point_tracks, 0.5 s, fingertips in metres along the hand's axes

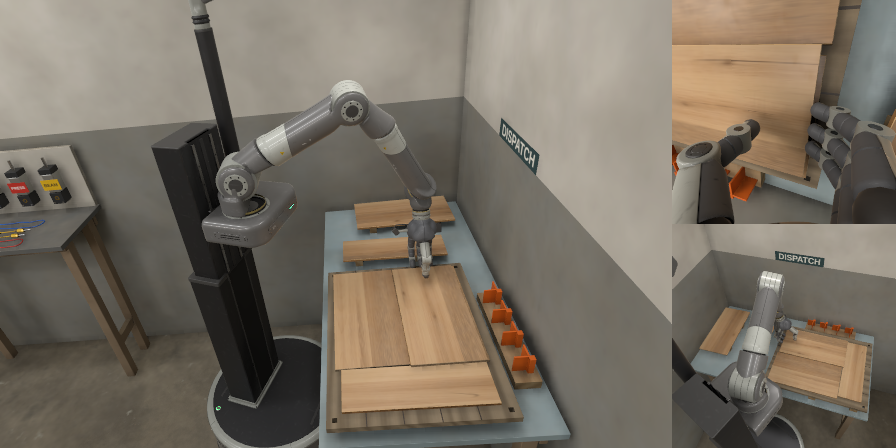R 303 147 1483, 9 96 27, 2 -28 96, 65, tips 0 -45 176, 30 43 178, 0 43 178, -30 43 178. Base. Camera 1041, -9 -84 -53
0: (421.0, 232.4, 1.450)
1: (424.5, 270.0, 1.442)
2: (420.3, 260.8, 1.523)
3 thumb: (0.000, -0.045, 0.176)
4 index: (0.030, 0.043, 0.178)
5 middle: (0.000, 0.043, 0.178)
6 ring: (-0.030, 0.043, 0.178)
base: (0.000, 0.000, 0.000)

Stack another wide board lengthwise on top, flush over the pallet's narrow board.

0: (424.5, 243.8, 1.396)
1: (428.1, 282.9, 1.388)
2: (423.6, 273.0, 1.468)
4 index: (0.030, 0.041, 0.177)
5 middle: (0.000, 0.041, 0.178)
6 ring: (-0.030, 0.041, 0.178)
